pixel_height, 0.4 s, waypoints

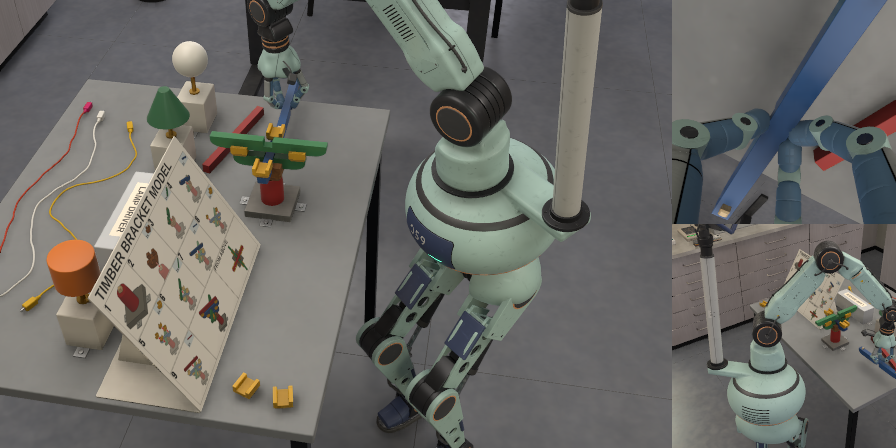R -125 1155 1665, 8 100 -1, -99 8 13, 12, tips 0 -20 146, 7 9 142, -6 9 142. Base. Camera 1225, 0 68 73, 100 1 0

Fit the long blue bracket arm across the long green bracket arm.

R281068175500500500488t500517492i490489491m509489492
